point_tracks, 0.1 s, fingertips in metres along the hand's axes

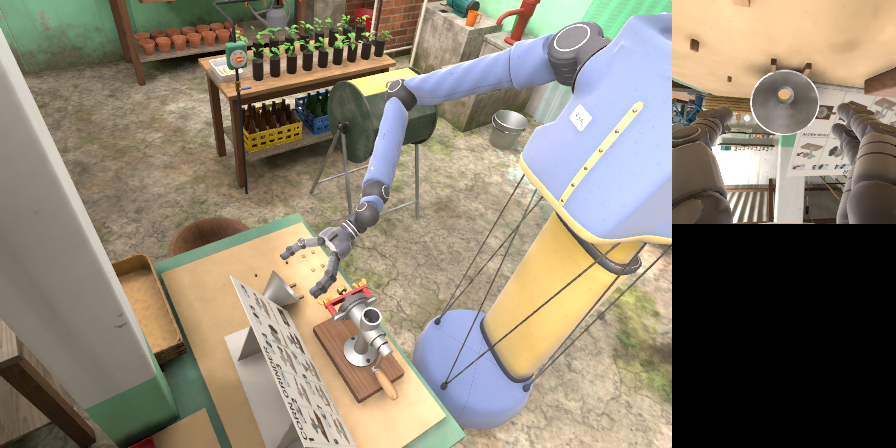R -103 144 1253, -75 65 -10, 60 62 -51, 137, tips 0 -81 177, 15 79 178, -15 79 178. Base. Camera 1964, 9 -69 -72
0: (330.8, 244.7, 1.265)
1: (286.3, 253.9, 1.292)
2: (315.8, 289.4, 1.213)
3 thumb: (0.000, -0.081, 0.177)
4 index: (0.015, 0.079, 0.178)
5 middle: (-0.015, 0.079, 0.178)
base: (0.000, 0.000, 0.000)

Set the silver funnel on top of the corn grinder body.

0: (325.6, 249.2, 1.262)
1: (281.7, 259.0, 1.288)
2: (309.8, 293.4, 1.212)
3 thumb: (0.000, -0.079, 0.178)
4 index: (0.015, 0.076, 0.178)
5 middle: (-0.015, 0.077, 0.178)
